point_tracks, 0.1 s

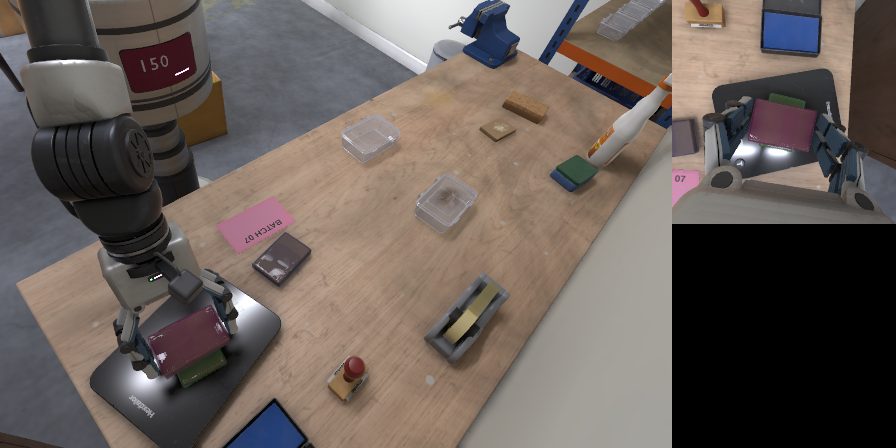R -194 149 485, 9 81 58, -81 39 -43, 92. Camera 572, 14 -59 -80
0: (153.9, 268.7, 0.415)
1: (227.5, 314.6, 0.509)
2: (143.6, 359.7, 0.461)

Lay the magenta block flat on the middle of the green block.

0: (154.7, 270.2, 0.418)
1: (223.4, 317.9, 0.509)
2: (149.6, 357.7, 0.466)
